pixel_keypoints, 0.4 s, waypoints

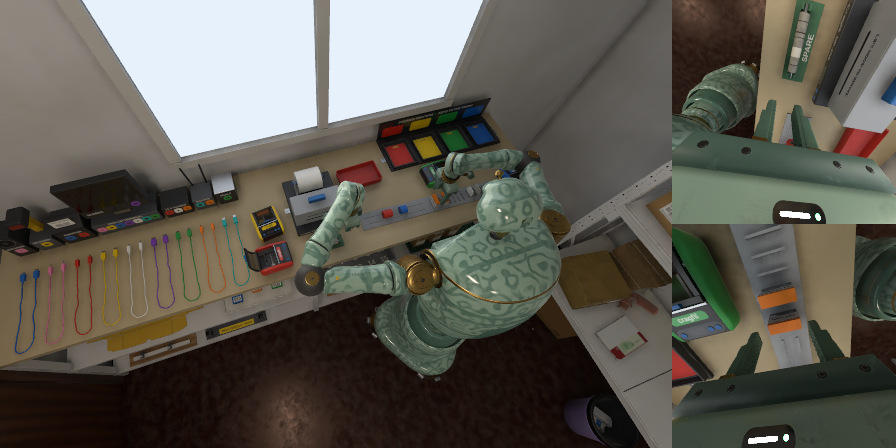R 443 -128 1361, -3 46 89, 29 85 -43, 66. L 39 4 1173, -3 46 89, -30 -85 43, 23. Base. Camera 2043, 3 -45 -89

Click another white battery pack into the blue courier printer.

R607437520594448518602472519 L512476500 B500500500
